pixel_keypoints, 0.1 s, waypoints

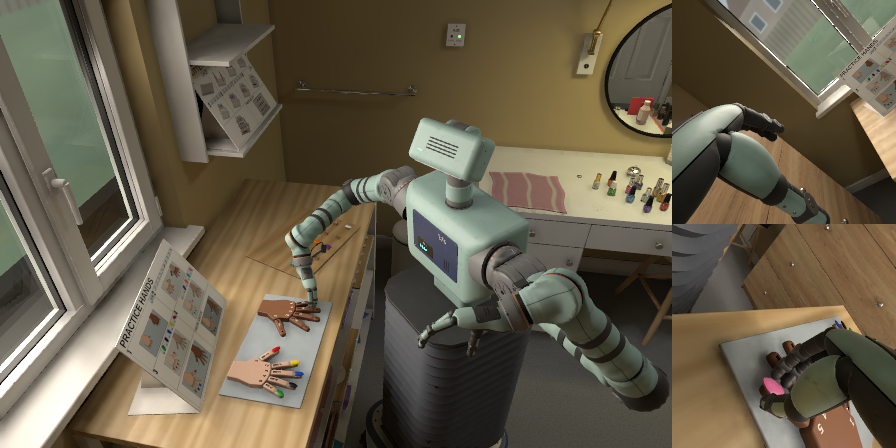R -77 244 1604, 4 83 55, 21 53 -82, 18, tips 13 24 105, 18 54 106, 3 55 105. L 194 212 869, -39 76 51, 92 30 26, 81, tips 13 10 103, 18 -89 104, 3 -90 105. Base. Camera 1930, -3 -82 -58

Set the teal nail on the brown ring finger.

R473568500474605502476619498t500499500i500502500m500500500 L647609500634690500584670500t500500500i500500500 B500500500
